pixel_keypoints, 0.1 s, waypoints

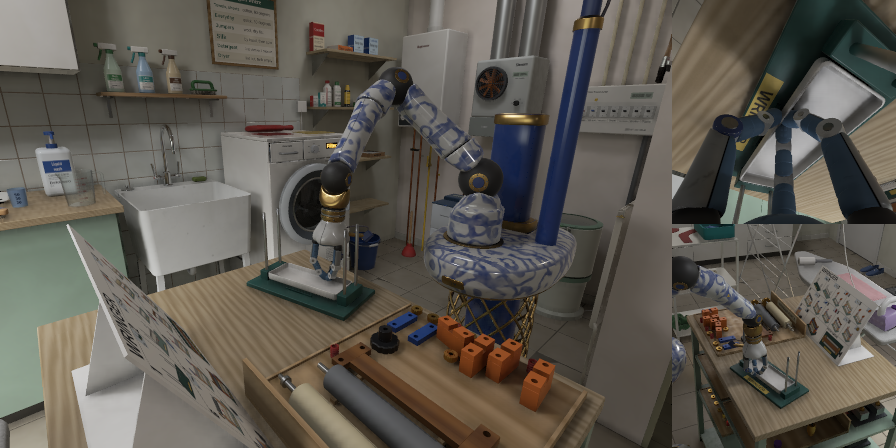R -20 131 917, -8 96 28, -54 19 -82, 0, tips 0 -10 145, 4 3 145, -6 3 145. Base. Camera 444, 1 -95 -30

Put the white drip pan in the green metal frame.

R495512503495574512487581493t500520487i476486479m525486478 B500499500
